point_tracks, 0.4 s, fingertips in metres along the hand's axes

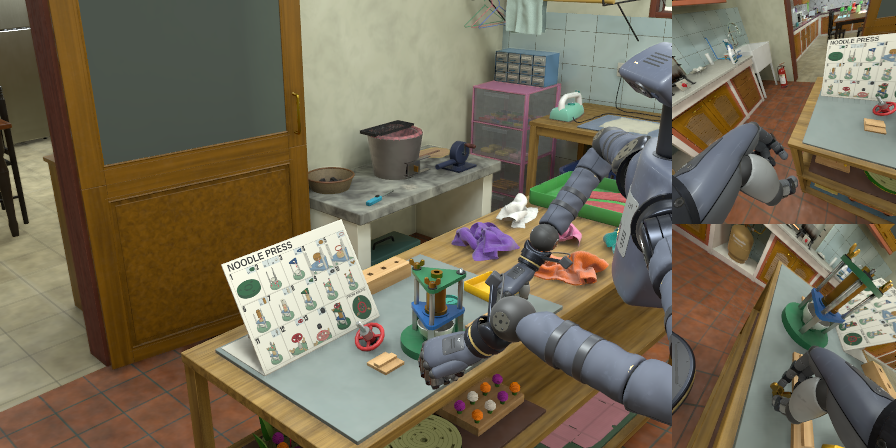R 462 242 1884, 3 93 37, -89 20 -41, 4, tips 15 33 124, 16 59 126, 7 44 68, -9 40 61, -21 40 55. L 192 273 1301, 7 68 73, 100 0 -9, 15, tips 15 -26 124, 15 -68 125, 7 -43 74, -10 -40 66, -22 -39 59. Base. Camera 978, -3 -93 -37
0: (513.9, 274.0, 1.839)
1: (514.7, 314.1, 1.889)
2: (507.6, 316.4, 1.879)
3 thumb: (0.015, 0.033, 0.124)
4 index: (0.016, 0.059, 0.126)
5 middle: (0.007, 0.044, 0.068)
6 ring: (-0.009, 0.040, 0.061)
7 little: (-0.021, 0.040, 0.055)
10: (443.7, 335.8, 1.214)
11: (450.7, 373.8, 1.299)
12: (431.2, 373.3, 1.303)
13 thumb: (0.015, -0.026, 0.124)
14 index: (0.015, -0.068, 0.125)
15 middle: (0.007, -0.043, 0.074)
16 ring: (-0.010, -0.040, 0.066)
17 little: (-0.022, -0.039, 0.059)
base: (0.000, 0.000, 0.000)

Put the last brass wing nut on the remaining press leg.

0: (510.9, 257.0, 1.815)
1: (510.8, 298.0, 1.865)
2: (505.4, 300.3, 1.855)
3 thumb: (0.016, 0.038, 0.123)
4 index: (0.017, 0.054, 0.123)
5 middle: (0.007, 0.044, 0.066)
6 ring: (-0.011, 0.042, 0.059)
7 little: (-0.021, 0.041, 0.053)
10: (443.8, 336.0, 1.214)
11: (450.9, 373.9, 1.299)
12: (431.3, 373.5, 1.302)
15 middle: (0.007, -0.044, 0.074)
17 little: (-0.021, -0.039, 0.059)
